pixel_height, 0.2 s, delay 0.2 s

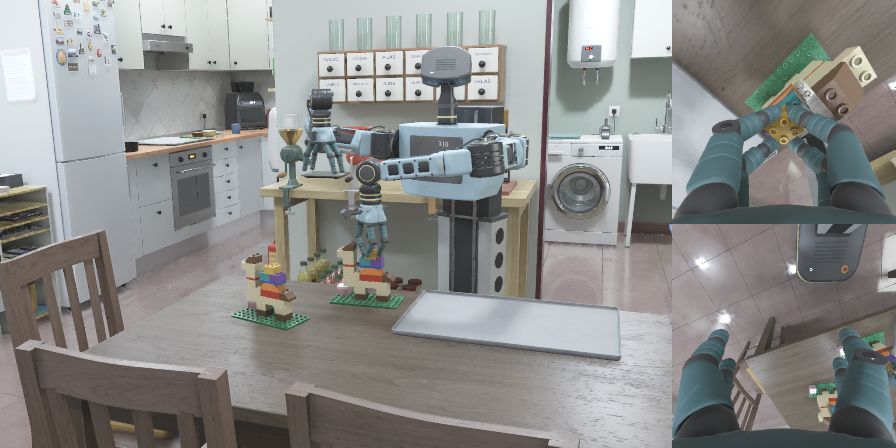R -49 276 2186, 0 100 0, 74 0 -67, 112, tips 19 -66 131, 19 66 131, -19 66 131, -19 -66 131. L 88 461 1806, 0 100 0, -44 0 90, 3, tips 19 10 129, 19 -10 130, -19 -10 129, -19 10 130. Camera 609, 0 21 98, 100 2 0

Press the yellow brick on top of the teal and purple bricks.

R322167334500500500500t500500500i500500500m500500500r500500500 L371250148500500500502t500503500i500497500m500497500r500503500
